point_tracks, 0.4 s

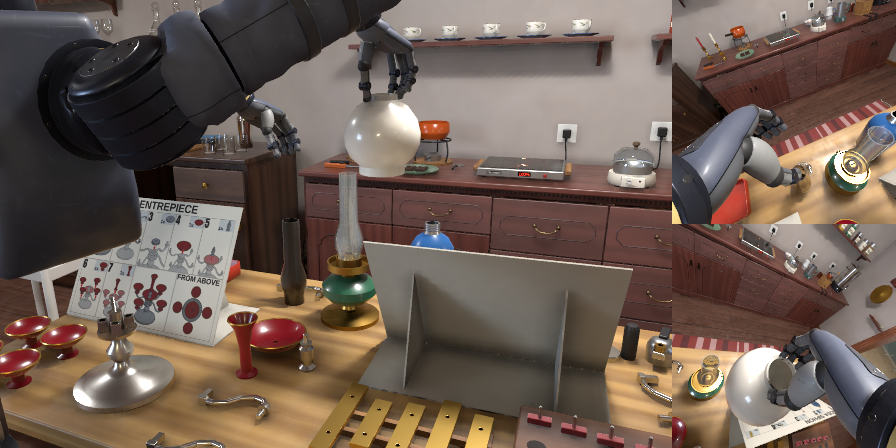R 85 -244 1009, 0 94 35, 78 -22 58, 49, tips 15 12 124, 21 76 125, 4 77 125, -12 69 121, -28 73 109. L -115 -170 1238, 40 91 9, -44 28 -85, 64, tips 15 -7 125, 21 -86 125, 4 -86 125, -12 -87 122, -27 -89 109. Base. Camera 571, -2 -96 -29
0: (382.2, 23.2, 0.967)
1: (366.5, 93.4, 0.989)
2: (393.9, 90.4, 1.029)
3: (0.015, 0.012, 0.124)
4: (0.021, 0.076, 0.125)
5: (0.004, 0.077, 0.125)
6: (-0.012, 0.069, 0.121)
7: (-0.028, 0.073, 0.109)
10: (263.4, 99.5, 1.228)
11: (275.1, 151.5, 1.203)
12: (294.2, 145.7, 1.274)
13: (0.015, -0.007, 0.125)
14: (0.021, -0.086, 0.125)
15: (0.004, -0.086, 0.125)
16: (-0.012, -0.087, 0.122)
17: (-0.027, -0.089, 0.109)
base: (0.000, 0.000, 0.000)

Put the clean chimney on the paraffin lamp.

0: (352.6, 25.1, 1.041)
1: (342.0, 90.1, 1.068)
2: (362.9, 87.7, 1.100)
3: (0.017, 0.040, 0.119)
4: (0.020, 0.060, 0.122)
5: (0.004, 0.066, 0.123)
6: (-0.012, 0.068, 0.121)
7: (-0.028, 0.072, 0.109)
10: (251.1, 128.6, 1.275)
11: (260.4, 179.4, 1.249)
12: (280.7, 172.6, 1.319)
13: (0.015, -0.008, 0.125)
